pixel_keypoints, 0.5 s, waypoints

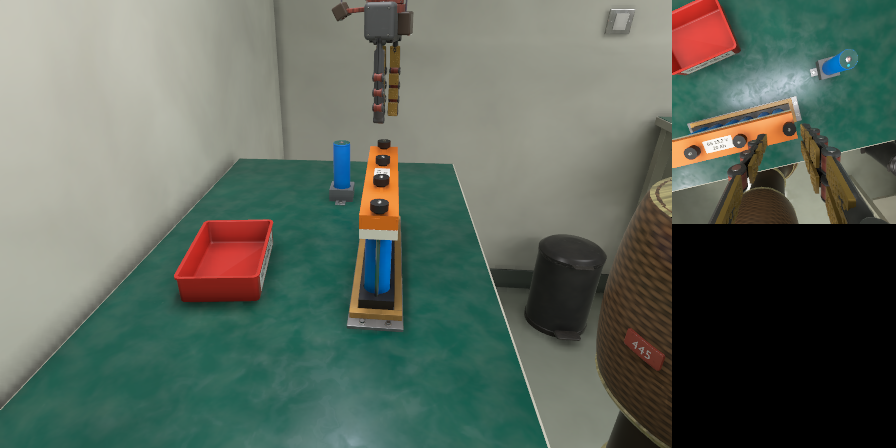R 88 -217 845, 3 89 45, 32 -44 84, 49. Base. Camera 444, -1 -89 -45

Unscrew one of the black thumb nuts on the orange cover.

R547226502541335501550323501 B500500500
